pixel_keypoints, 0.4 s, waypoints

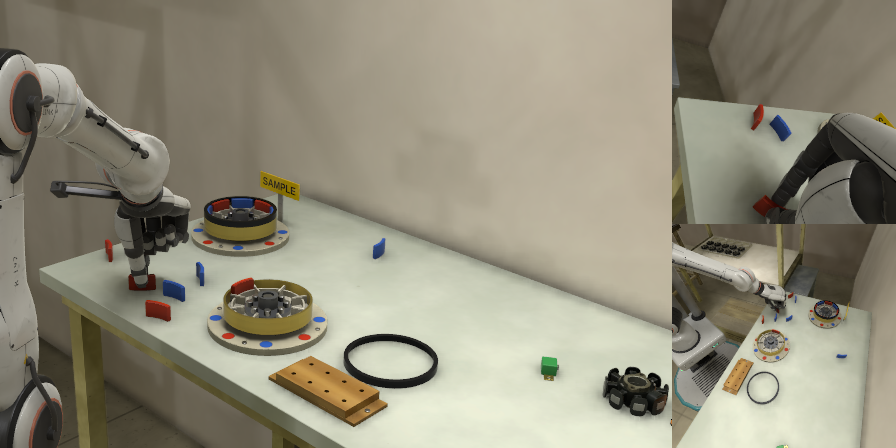R -326 82 1536, -4 90 44, -2 -44 90, 0, tips 21 55 176, 23 78 178, 9 62 100, -14 57 89, -30 56 80. Base. Camera 1544, 4 -93 -37

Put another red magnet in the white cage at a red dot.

R304451490307552490309545490t501511496i502489496m500500493r500501494l500502495 B500500500
